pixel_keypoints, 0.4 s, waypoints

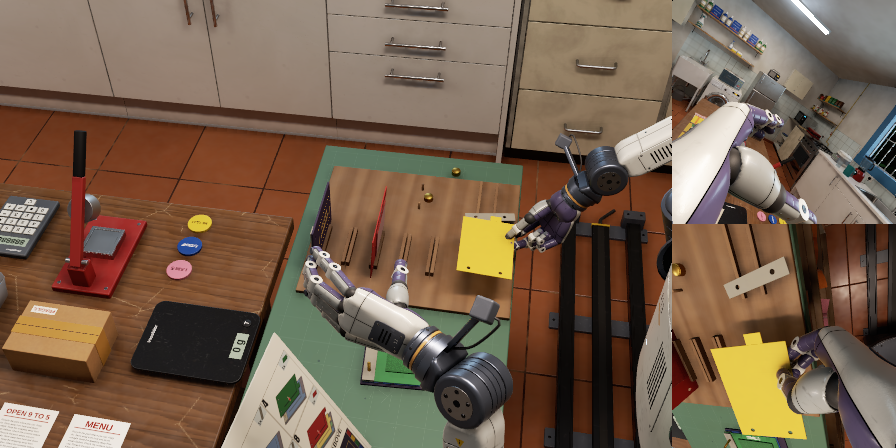R 337 24 1676, -88 47 -1, 20 39 90, 0, tips 20 59 115, 23 72 125, 4 65 123, -10 40 66, -21 39 59. L 29 49 1106, -19 -61 77, 94 12 32, 96, tips 15 12 123, 21 -106 124, 4 -106 125, -13 -107 122, -28 -104 102. Base. Camera 1304, -4 -71 -71

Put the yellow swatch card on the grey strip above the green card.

R721470499667510499667516499t500513491i499489497m501491496r500500500l500500500 L543654500 B500500500
